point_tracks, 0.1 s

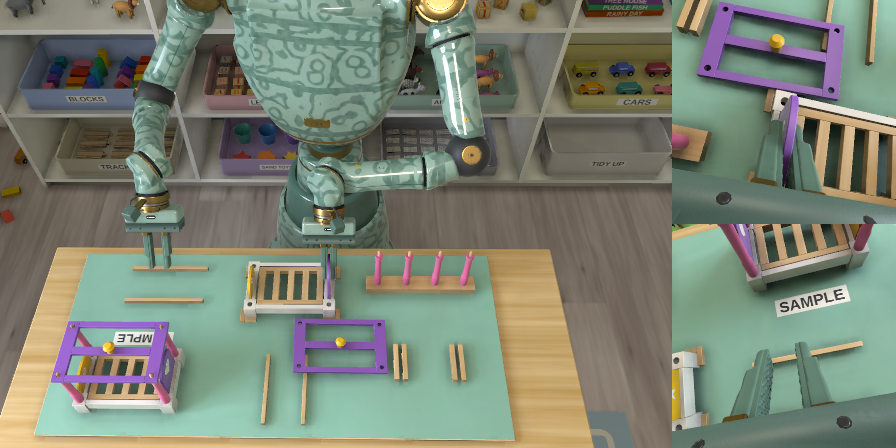R -373 80 1352, 1 95 31, -100 1 3, 23. L -15 106 1387, 0 96 29, -100 -1 1, 5. Base. Camera 1273, -2 -60 -80
0: (152.8, 206.5, 1.315)
1: (168.5, 260.8, 1.351)
2: (148.5, 260.9, 1.352)
10: (328.0, 218.9, 1.351)
11: (322.2, 271.8, 1.387)
12: (333.7, 271.9, 1.387)
base: (0.000, 0.000, 0.000)

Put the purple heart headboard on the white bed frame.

0: (152.8, 206.6, 1.315)
1: (168.5, 260.9, 1.351)
2: (148.6, 261.0, 1.352)
10: (328.1, 221.4, 1.358)
11: (323.4, 273.9, 1.393)
12: (332.5, 274.0, 1.393)
